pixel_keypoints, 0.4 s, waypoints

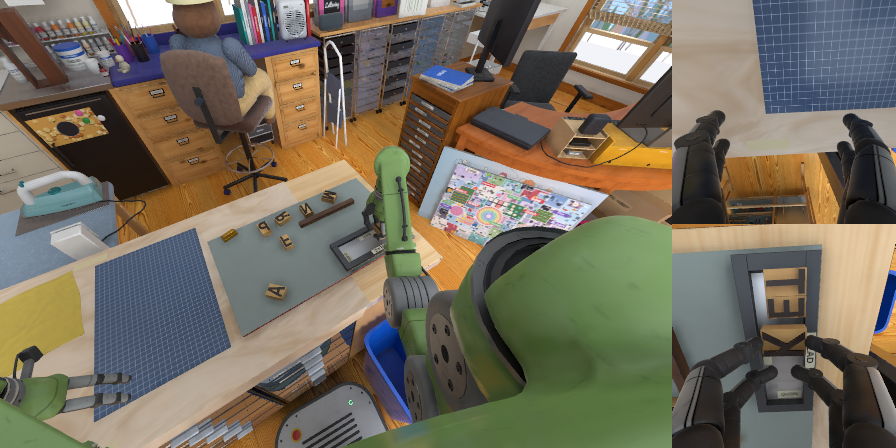R 130 17 787, 0 63 78, 51 67 -54, 45, tips 18 -30 147, 18 31 147, -18 15 143, -18 -16 143. L -498 360 494, 0 62 78, 90 -34 27, 126, tips 18 74 147, 18 -74 147, -18 -74 147, -18 74 147. Base. Head -26 51. Camera 701, 0 -62 -78

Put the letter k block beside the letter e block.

R546468504535499498546516508t500512497i500485496m500499499r500500500 L187766500 B500500500
